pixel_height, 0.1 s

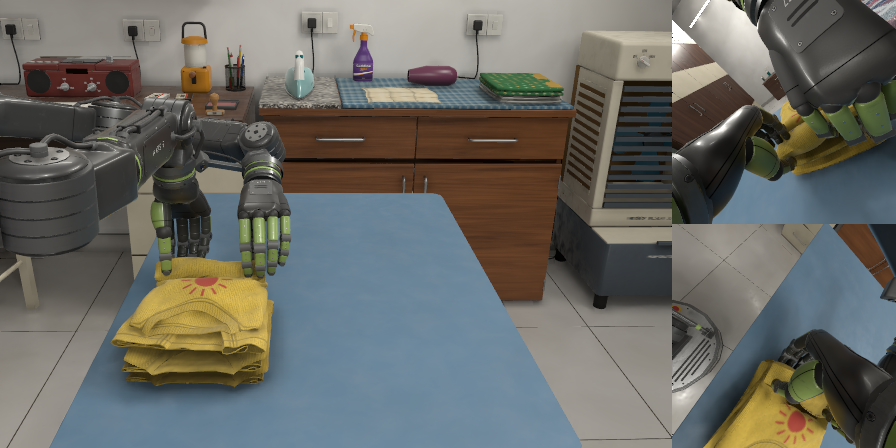R -240 438 916, 0 93 -38, -3 38 93, 25, tips 15 27 124, 20 67 125, 4 67 125, -12 67 121, -28 66 109. L -116 443 920, 3 92 -39, -8 39 92, 28, tips 15 -25 124, 21 -67 125, 4 -68 125, -12 -67 122, -27 -68 110. Base. Camera 517, 1 37 93, 100 -2 0

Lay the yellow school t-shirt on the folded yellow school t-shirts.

R168262081506500501510t500494500i500504500m500503500r500504500l500508500 L252265077506500501507t500504500i500495500m500497500r500494500l500494500 B500500500
